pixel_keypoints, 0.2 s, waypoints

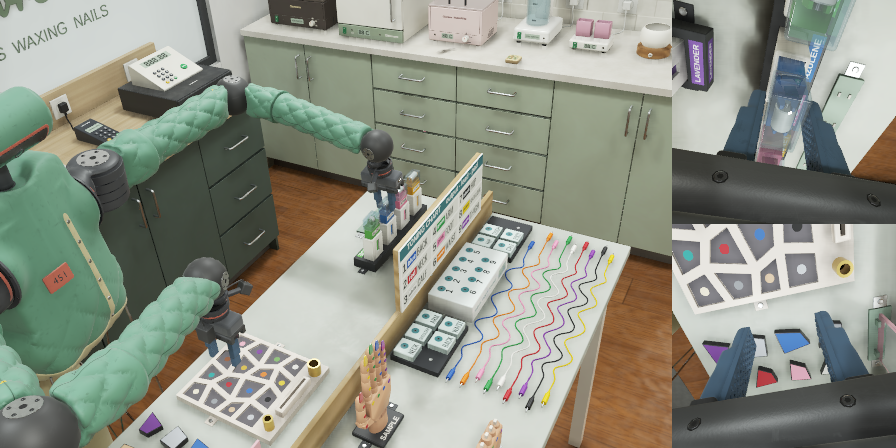R -237 279 1467, 8 82 57, 85 24 -47, 50. L 144 -55 1979, 16 74 65, -84 -24 48, 31. Base. Camera 1246, -9 -82 -57

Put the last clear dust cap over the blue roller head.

R378631500376686500401702500 L544421500539467501558474499 B500500500
